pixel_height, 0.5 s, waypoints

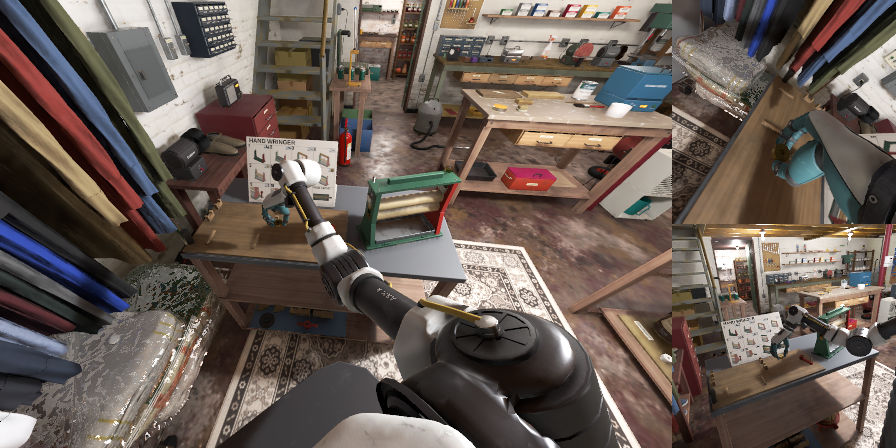R -186 544 541, -1 100 -1, -99 -1 13, 22, tips 14 28 124, 24 64 125, 6 65 125, -10 43 56, -22 42 51. Base. Head -35 43. Camera 674, 1 71 70, 100 -2 0

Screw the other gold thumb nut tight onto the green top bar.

R304198199499507500485t503520493i498489497m500490496r500500499l501499500 B500500500 E500500
